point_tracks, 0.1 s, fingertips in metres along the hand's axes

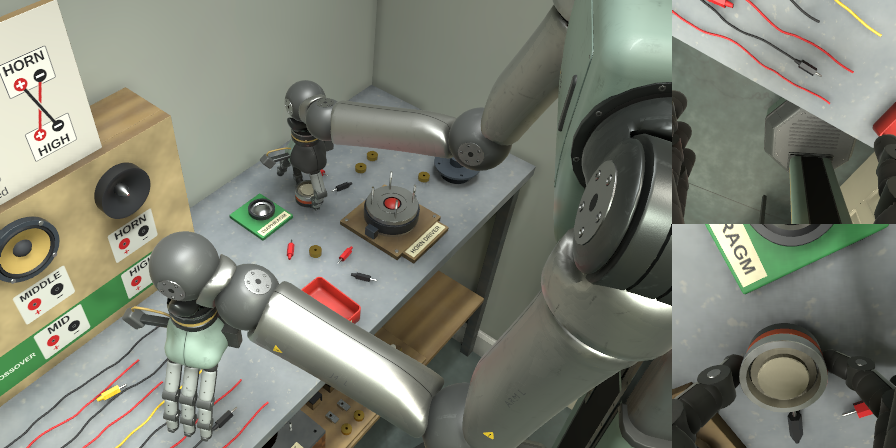R -59 -67 1406, -1 69 72, -49 -63 60, 51, tips 0 -35 145, 23 87 141, 0 34 147, -23 85 143. L -171 208 906, -1 69 72, 25 -69 67, 126, tips 0 76 145, 23 -74 147, 0 -74 147, -23 -74 147. Base. Camera 1001, 1 -69 -72
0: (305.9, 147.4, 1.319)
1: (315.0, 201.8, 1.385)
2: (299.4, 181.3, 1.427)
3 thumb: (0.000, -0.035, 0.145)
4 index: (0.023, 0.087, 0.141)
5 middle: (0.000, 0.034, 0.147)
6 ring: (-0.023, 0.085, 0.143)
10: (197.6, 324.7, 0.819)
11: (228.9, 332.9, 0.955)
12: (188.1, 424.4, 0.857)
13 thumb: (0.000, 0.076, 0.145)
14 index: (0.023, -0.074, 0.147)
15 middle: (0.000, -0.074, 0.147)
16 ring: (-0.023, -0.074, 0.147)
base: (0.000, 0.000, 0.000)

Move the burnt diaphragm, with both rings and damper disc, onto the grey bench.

0: (305.9, 147.9, 1.320)
1: (313.4, 200.0, 1.389)
2: (301.0, 183.7, 1.424)
3 thumb: (0.000, -0.028, 0.144)
5 middle: (0.000, 0.024, 0.145)
6 ring: (-0.023, 0.088, 0.140)
10: (197.4, 324.7, 0.819)
11: (228.7, 332.8, 0.955)
12: (187.9, 424.4, 0.857)
